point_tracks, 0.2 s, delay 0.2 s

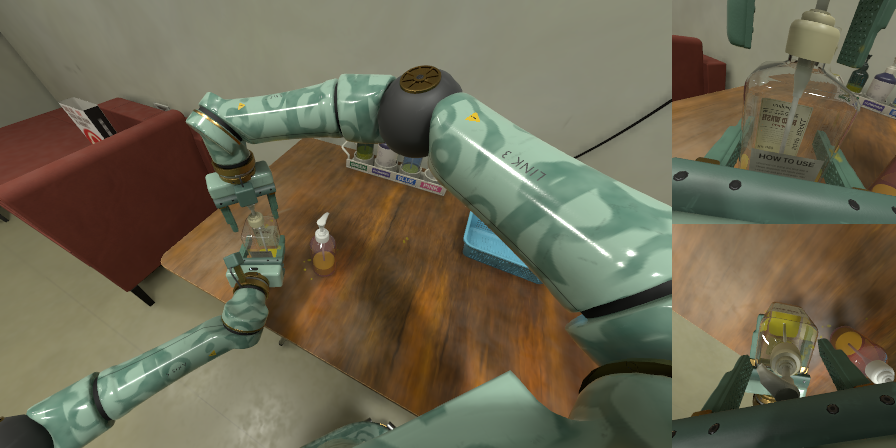R -176 -11 530, 0 67 74, 90 -32 29, 77. L -174 43 604, -3 -65 76, 100 -1 3, 72. Base. Head -20 48. Camera 557, 0 -67 -74
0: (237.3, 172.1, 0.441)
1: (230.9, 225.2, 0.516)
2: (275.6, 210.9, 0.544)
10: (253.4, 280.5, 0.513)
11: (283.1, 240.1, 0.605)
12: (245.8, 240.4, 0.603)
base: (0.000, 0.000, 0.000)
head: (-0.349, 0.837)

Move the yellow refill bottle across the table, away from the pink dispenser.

0: (237.3, 172.3, 0.442)
1: (244.8, 220.8, 0.525)
2: (262.8, 215.1, 0.536)
10: (253.6, 280.6, 0.513)
11: (282.2, 240.3, 0.605)
12: (247.1, 240.6, 0.603)
head: (-0.347, 0.837)
